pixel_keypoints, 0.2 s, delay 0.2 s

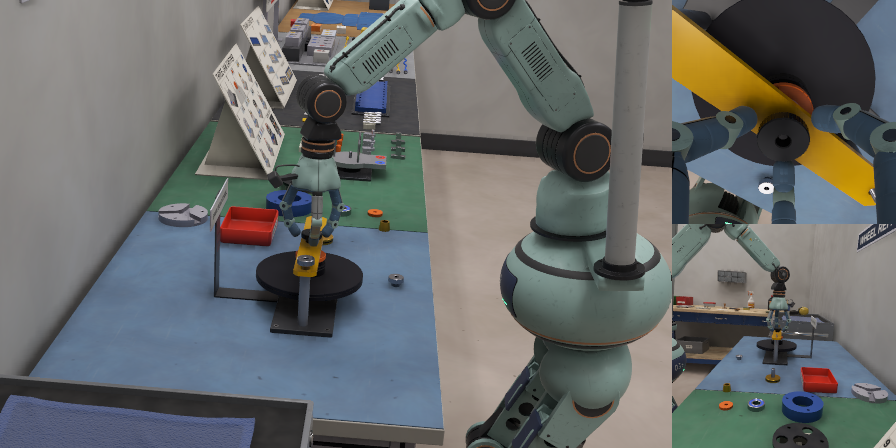R -44 15 1779, -7 93 35, -12 -36 93, 46, tips 0 -31 147, 27 16 147, -27 15 147. Base. Camera 1648, 6 -93 -36

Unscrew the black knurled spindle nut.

R478418500468515510483507490t500507499i492496498m508496498
